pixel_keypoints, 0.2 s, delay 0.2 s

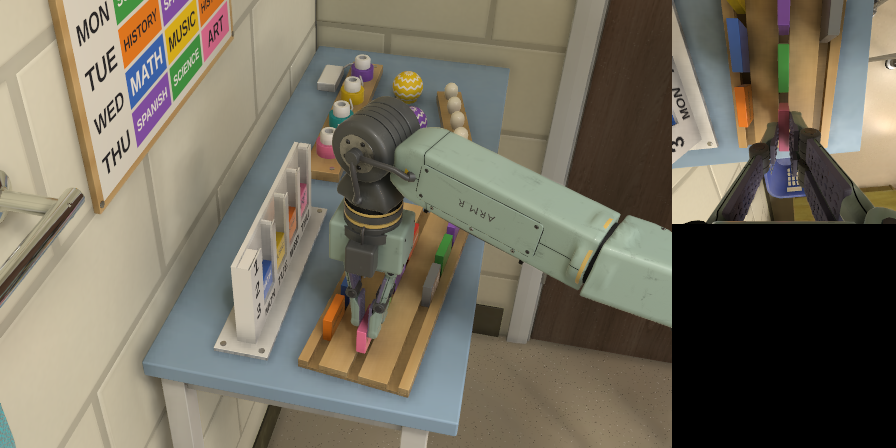R 38 107 971, -1 78 62, 94 22 -26, 11. Base. Camera 757, 1 -78 -62

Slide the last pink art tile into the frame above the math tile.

R514407448503534451519539454 B500500500
